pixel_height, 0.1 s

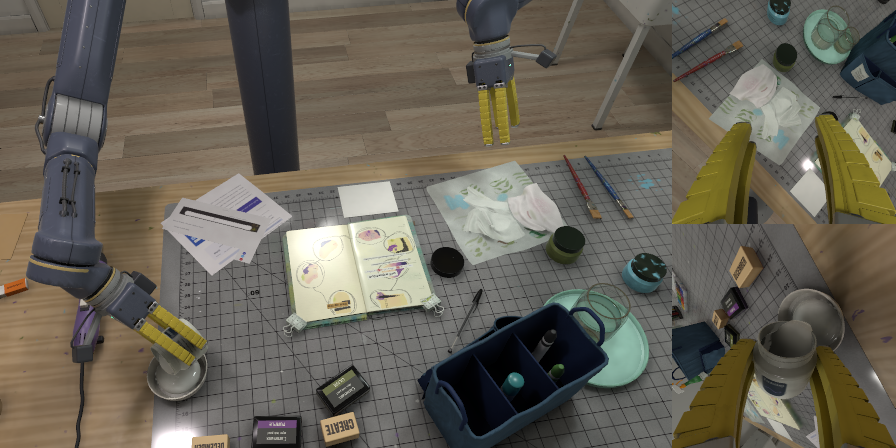R -247 819 387, 57 80 -18, -64 57 51, 68. L 327 700 776, 25 87 -43, -44 -30 -85, 76. Camera 891, 0 79 62, 100 -1 0

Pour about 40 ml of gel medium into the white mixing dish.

R182346070486500512486 L502132192500500500499
